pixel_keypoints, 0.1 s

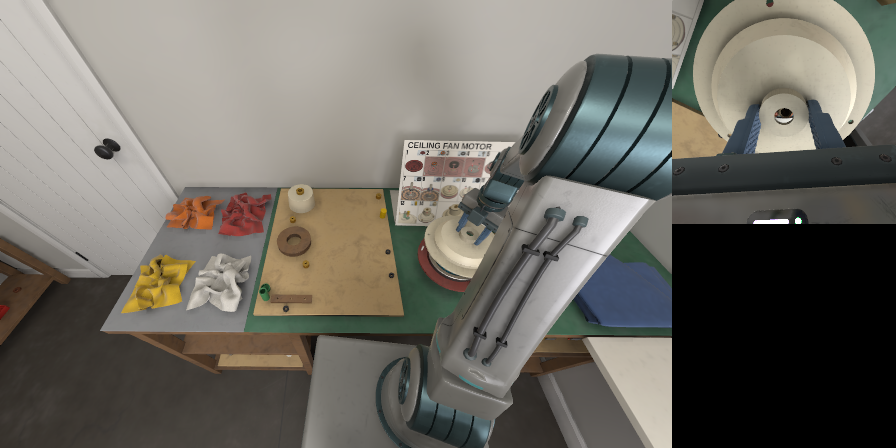R 368 27 681, 0 64 77, 60 61 -52, 47. Base. Camera 716, 0 -64 -77

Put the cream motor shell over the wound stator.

R652468499623505496641524503 B500500500
